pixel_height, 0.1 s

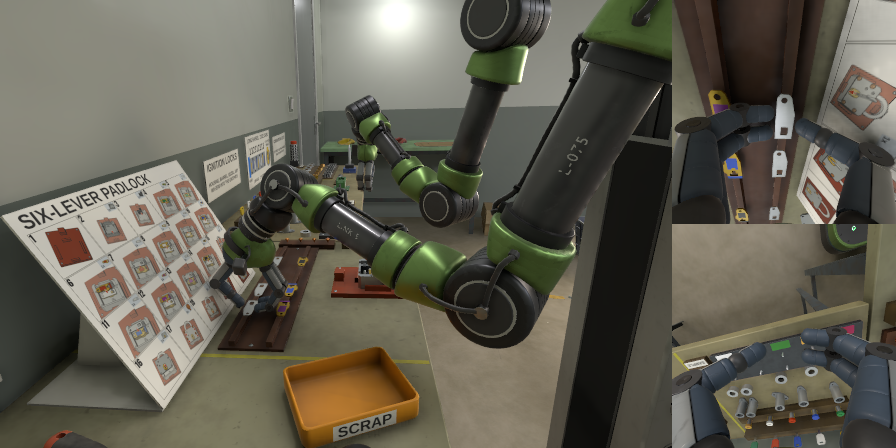R 88 264 1169, 0 100 0, -25 0 -97, 34, tips 0 -26 130, 12 25 131, -12 25 131. L -163 358 641, -7 100 1, -99 -7 9, 21, tips 0 20 129, 12 -18 131, -12 -18 131. Base. Camera 372, -1 30 95, 100 2 0

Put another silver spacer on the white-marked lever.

R367189107500500500499t500500501i500500500m500500500 L250307014500500500495t500496500i500504500m500505500 B500500500
